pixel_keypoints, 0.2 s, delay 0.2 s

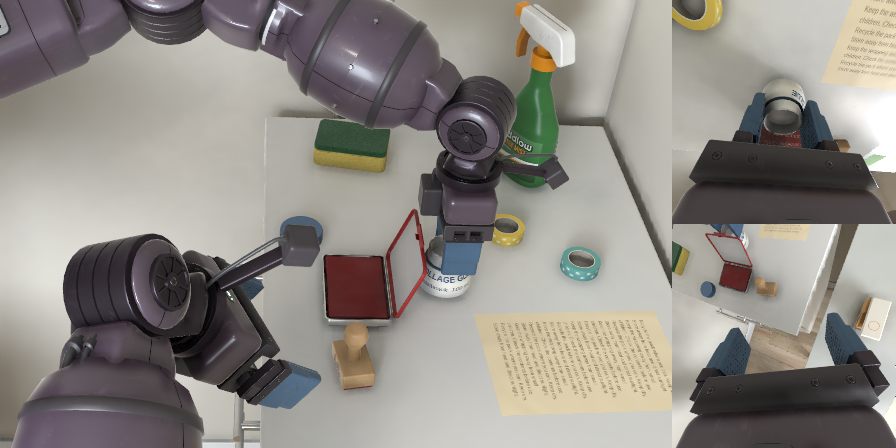R -58 96 885, 51 29 81, 48 68 -55, 94. L 135 28 1195, -5 78 62, 4 63 -78, 44. Camera 816, 6 -78 -63

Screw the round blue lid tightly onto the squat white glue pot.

R340622501401599500462750501 L651410504640563507633517500
